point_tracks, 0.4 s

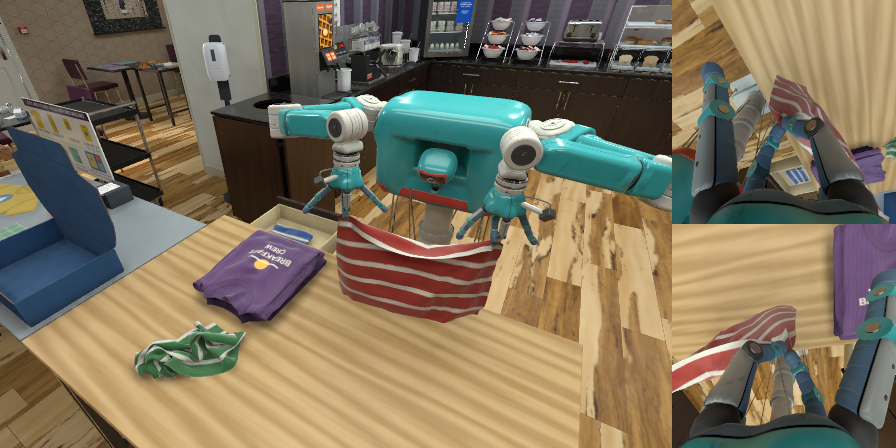R 23 -24 868, -1 89 46, -5 -46 89, 1, tips 0 -5 122, 96 0 108, 0 9 122, -96 0 109. L 357 33 797, 2 83 55, -17 55 -82, 0, tips 0 6 123, 81 0 120, 0 -6 123, -76 0 121. Base. Camera 1590, -2 -83 -55
0: (345.3, 166.1, 0.813)
1: (344.6, 215.1, 0.859)
2: (344.0, 211.4, 0.877)
3: (0.000, -0.005, 0.122)
4: (0.096, 0.000, 0.108)
5: (0.000, 0.009, 0.122)
6: (-0.096, 0.000, 0.109)
10: (507.4, 190.4, 0.730)
11: (495.0, 240.2, 0.788)
12: (493.3, 235.0, 0.805)
13: (0.000, 0.006, 0.123)
14: (0.081, 0.000, 0.120)
15: (0.000, -0.006, 0.123)
16: (-0.076, 0.000, 0.121)
base: (0.000, 0.000, 0.000)

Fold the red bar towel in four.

0: (352.8, 155.7, 0.839)
1: (351.2, 202.9, 0.890)
2: (352.5, 199.4, 0.907)
3: (0.000, 0.000, 0.119)
4: (0.096, 0.000, 0.109)
5: (0.000, 0.000, 0.118)
10: (515.0, 181.4, 0.728)
11: (501.8, 232.0, 0.786)
12: (501.3, 227.1, 0.802)
13: (0.000, -0.019, 0.105)
14: (0.085, 0.000, 0.117)
15: (0.000, 0.028, 0.094)
base: (0.000, 0.000, -0.001)
